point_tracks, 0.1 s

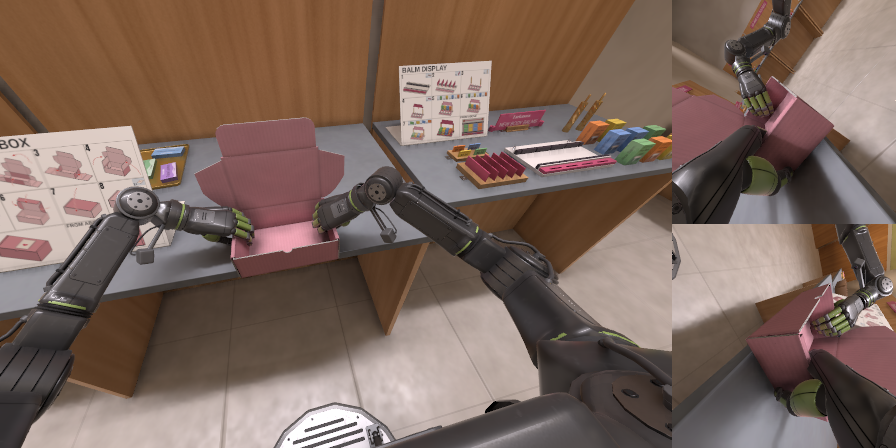R -9 6 674, -7 21 97, -95 29 -13, 3, tips 20 50 122, 20 68 124, 3 67 124, -13 65 121, -28 67 109. L -257 49 629, 15 48 87, -98 21 6, 14, tips 16 -46 123, 20 -76 125, 4 -74 124, -12 -73 121, -28 -74 109. Base. Camera 1355, 0 -70 -71
0: (334.7, 214.5, 0.557)
1: (335.7, 223.9, 0.675)
2: (327.9, 226.3, 0.672)
3: (0.020, 0.050, 0.122)
4: (0.020, 0.068, 0.124)
5: (0.003, 0.067, 0.124)
6: (-0.013, 0.065, 0.121)
7: (-0.028, 0.067, 0.109)
10: (208.6, 219.4, 0.525)
11: (230.4, 243.2, 0.630)
12: (242.7, 240.5, 0.628)
13: (0.016, -0.046, 0.123)
14: (0.020, -0.076, 0.125)
15: (0.004, -0.074, 0.124)
16: (-0.012, -0.073, 0.121)
17: (-0.028, -0.074, 0.109)
base: (0.000, 0.000, 0.000)

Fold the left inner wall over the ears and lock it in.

0: (336.4, 217.1, 0.565)
1: (336.9, 226.4, 0.683)
2: (330.1, 228.6, 0.680)
3: (0.021, 0.078, 0.105)
4: (0.020, 0.053, 0.119)
5: (0.004, 0.060, 0.122)
6: (-0.013, 0.063, 0.121)
10: (210.2, 214.9, 0.527)
11: (232.3, 242.8, 0.626)
12: (239.8, 241.2, 0.625)
13: (0.015, -0.070, 0.109)
14: (0.020, -0.062, 0.122)
15: (0.004, -0.066, 0.123)
16: (-0.012, -0.068, 0.120)
